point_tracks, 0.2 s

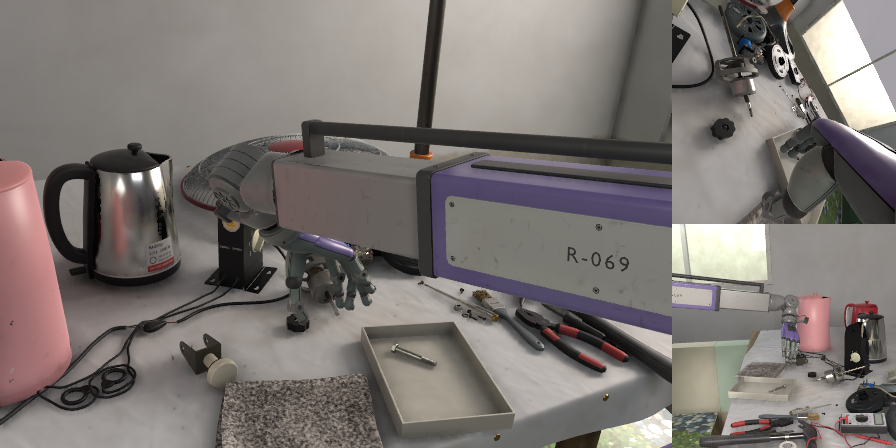R -18 117 913, 10 98 18, 76 -19 62, 58, tips 15 12 122, 21 84 123, 4 86 123, -13 105 119, -28 102 98. Camera 560, 5 -92 -40
0: (313.4, 222.5, 0.891)
1: (300.2, 313.8, 0.889)
2: (343.4, 298.7, 0.937)
3: (0.015, 0.012, 0.122)
4: (0.021, 0.084, 0.123)
5: (0.004, 0.086, 0.123)
6: (-0.013, 0.105, 0.119)
7: (-0.028, 0.102, 0.098)

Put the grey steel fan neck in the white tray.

0: (278.6, 220.7, 0.870)
1: (260.5, 311.8, 0.878)
2: (306.4, 296.7, 0.925)
3: (0.015, 0.011, 0.122)
5: (0.004, 0.084, 0.123)
6: (-0.013, 0.106, 0.120)
7: (-0.028, 0.101, 0.098)
